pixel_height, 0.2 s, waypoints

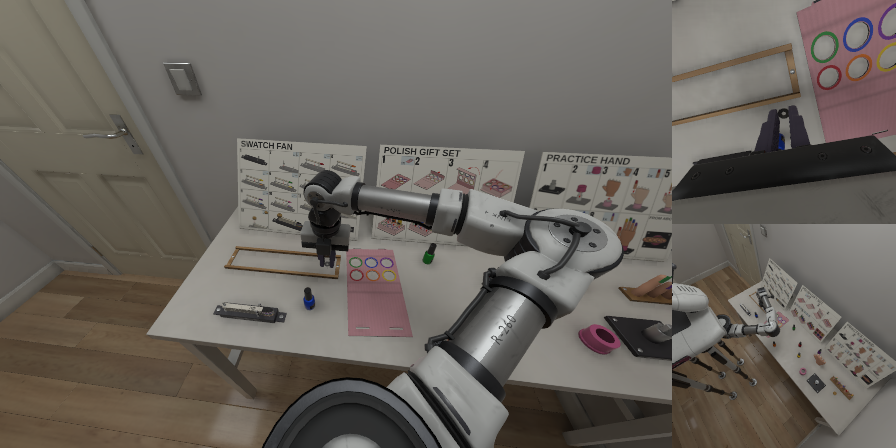R -23 473 375, 0 100 0, 99 0 -12, 15. Base. Camera 546, 0 67 74, 100 0 0

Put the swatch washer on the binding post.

R322256096505494500485 B500500500
